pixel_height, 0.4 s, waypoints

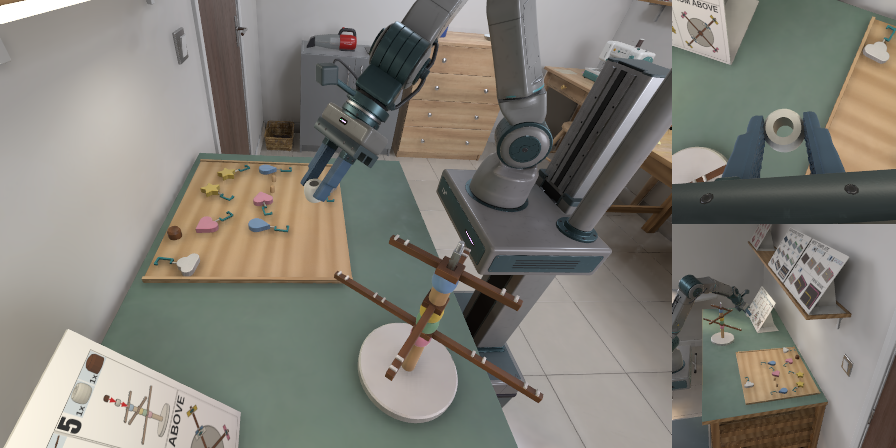R -9 296 445, -49 81 -32, -54 1 84, 31. Base. Camera 597, 5 64 77, 100 -8 0

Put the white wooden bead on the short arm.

R408194355495472507490 B500500500
